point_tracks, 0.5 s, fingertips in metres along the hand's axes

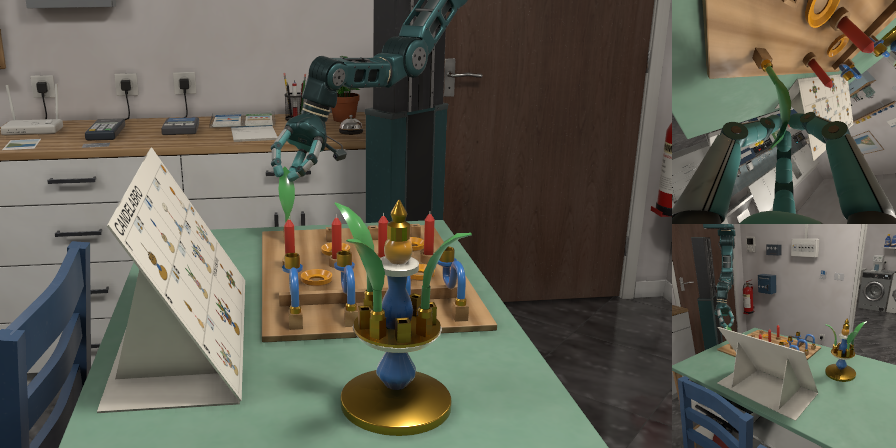R -103 -104 1607, -35 80 -48, 6 -49 -87, 11, tips 0 -12 153, 13 8 153, -12 7 153. Base. Camera 571, -1 -95 -32
0: (306.8, 130.5, 1.664)
1: (285.5, 177.5, 1.620)
2: (285.5, 169.4, 1.593)
3 thumb: (0.000, -0.012, 0.153)
4 index: (0.013, 0.008, 0.153)
5 middle: (-0.012, 0.007, 0.153)
base: (0.000, 0.000, 0.000)

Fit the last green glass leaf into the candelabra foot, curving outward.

0: (306.6, 125.3, 1.660)
1: (285.3, 173.2, 1.620)
2: (285.3, 162.9, 1.586)
3 thumb: (0.000, 0.015, 0.136)
4 index: (-0.017, -0.010, 0.130)
5 middle: (0.016, -0.009, 0.131)
